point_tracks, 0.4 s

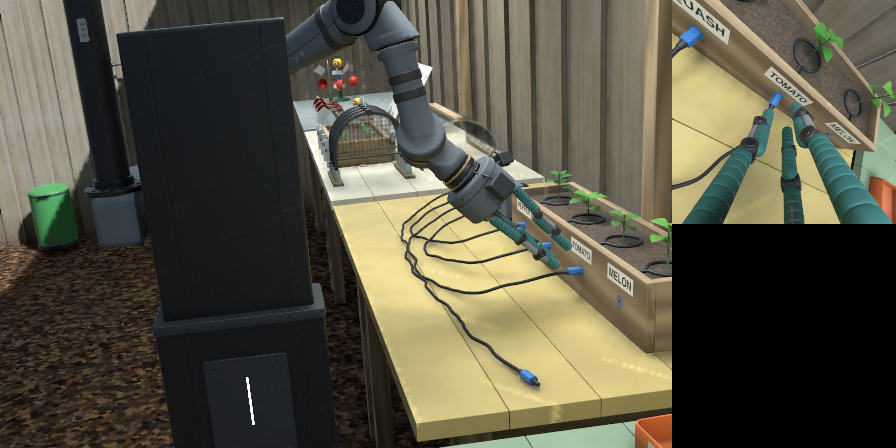R 368 49 1276, 77 62 14, 64 -72 -26, 30. Base. Camera 526, -9 -96 -28
0: (500.7, 207.1, 1.258)
1: (542.5, 262.4, 1.282)
2: (563.8, 241.1, 1.269)
base: (0.000, 0.000, 0.000)

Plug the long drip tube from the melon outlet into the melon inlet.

0: (492.7, 204.4, 1.225)
1: (530.3, 268.0, 1.237)
2: (554.7, 250.1, 1.215)
